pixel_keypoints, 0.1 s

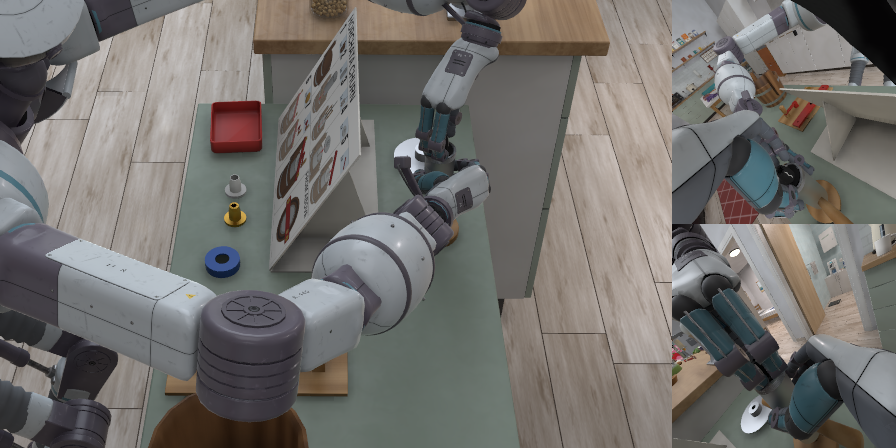R 177 -85 1689, -23 -24 94, 96 -19 18, 41, tips 24 26 153, 30 87 154, 6 88 154. L 174 -141 1638, 0 73 69, 48 -60 63, 40, tips 22 -26 153, 30 -87 154, 6 -86 155. Base. Camera 2013, 0 -72 -70

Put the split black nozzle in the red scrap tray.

R627451504589433504614426503t503550480i499467488m500482494 L610284501611360500597386503t500496500i500504500m500505500 B500500500
